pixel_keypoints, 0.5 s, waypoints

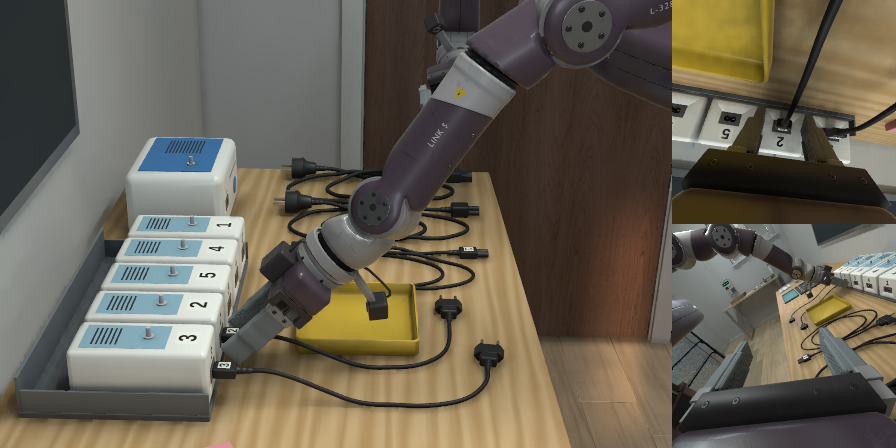R 185 -171 1510, -6 52 -85, -94 25 22, 94. L -107 125 1174, -72 63 30, -3 40 -92, 51. Camera 622, 1 -92 -40

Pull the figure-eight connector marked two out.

R622274500 L480568500403676516406656485
